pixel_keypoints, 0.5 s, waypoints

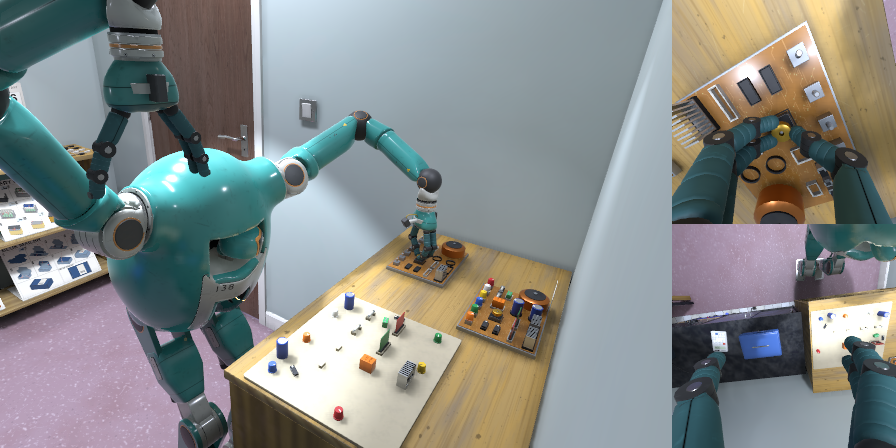R -250 -67 562, -5 92 40, 61 -29 74, 126, tips 0 -75 146, 12 74 147, -12 74 147. L 261 92 1279, -4 93 37, -44 -35 83, 11, tips 0 14 144, 12 -14 146, -12 -14 146. Base. Camera 624, 5 -92 -40

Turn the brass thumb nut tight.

R305288500 L588489500583541497583545504t500486494i500510496m500512496 B500500500
